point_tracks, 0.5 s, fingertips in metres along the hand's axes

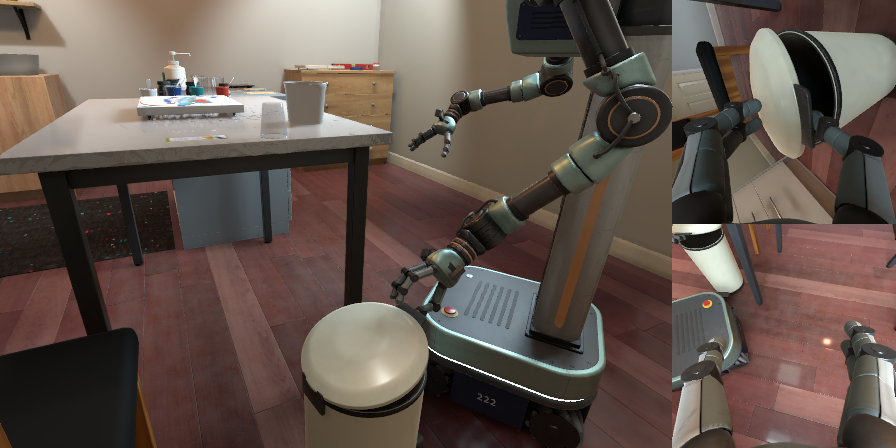R 343 -278 1399, -59 79 -16, -64 -33 69, 126, tips 0 -75 146, 12 74 147, -12 74 147. L 149 169 784, -73 67 -10, 57 69 44, 50, tips 0 35 146, 12 -32 146, -12 -32 146. Camera 896, 2 -92 -39
0: (444.3, 124.7, 1.418)
1: (443.2, 152.7, 1.348)
2: (411.6, 145.0, 1.449)
3 thumb: (0.000, -0.075, 0.146)
4 index: (0.012, 0.074, 0.147)
5 middle: (-0.012, 0.074, 0.147)
10: (446.4, 264.7, 0.797)
11: (414.3, 313.7, 0.800)
12: (397.9, 293.6, 0.769)
13 thumb: (0.000, 0.035, 0.146)
14 index: (0.012, -0.032, 0.146)
15 middle: (-0.012, -0.032, 0.146)

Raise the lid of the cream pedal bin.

0: (444.3, 124.8, 1.418)
1: (443.2, 152.7, 1.348)
2: (411.6, 145.0, 1.449)
10: (426.0, 218.6, 0.731)
11: (398.2, 276.2, 0.728)
12: (379.0, 256.3, 0.694)
13 thumb: (0.000, 0.032, 0.146)
14 index: (0.012, -0.033, 0.146)
15 middle: (-0.012, -0.033, 0.146)
